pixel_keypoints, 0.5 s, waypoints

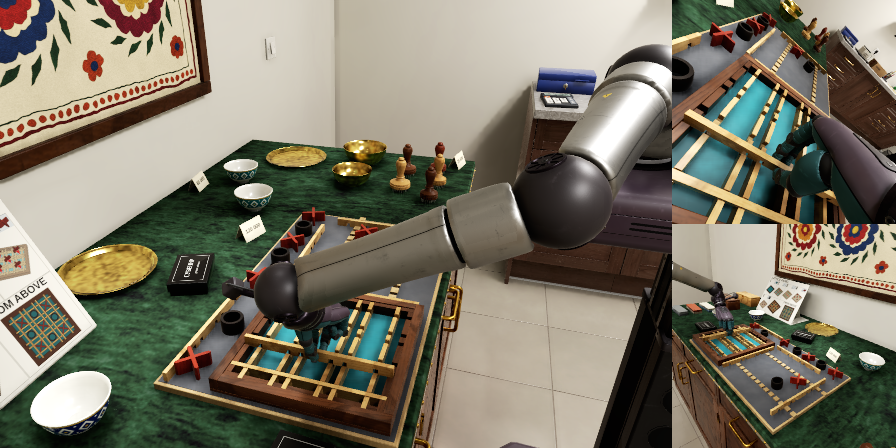R -34 214 863, 3 87 49, 37 -47 80, 5, tips 14 36 125, 24 56 127, 7 56 126, -11 44 56, -22 39 56. Base. Camera 643, -1 -89 -46

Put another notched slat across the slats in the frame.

R474594483473693475480673486t500497500i500505500m500505500r500498506l501501501 B500500500
